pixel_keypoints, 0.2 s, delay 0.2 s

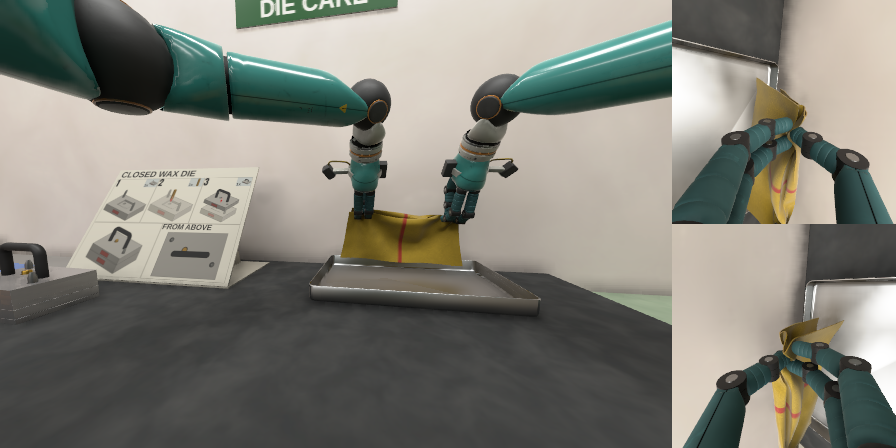R 260 -26 514, 4 70 72, -6 72 -69, 0, tips 0 -2 144, 12 16 144, -12 10 148. L 62 -24 523, 5 70 71, 6 -71 70, 0, tips 0 15 144, 12 1 145, -12 2 146. Base. Camera 179, 0 -99 -10

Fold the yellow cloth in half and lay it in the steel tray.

R638449486615510486618519484t500512494i500498499m500484493 L533450477529508482530520471t500489496i500506497m500508496 B500500500
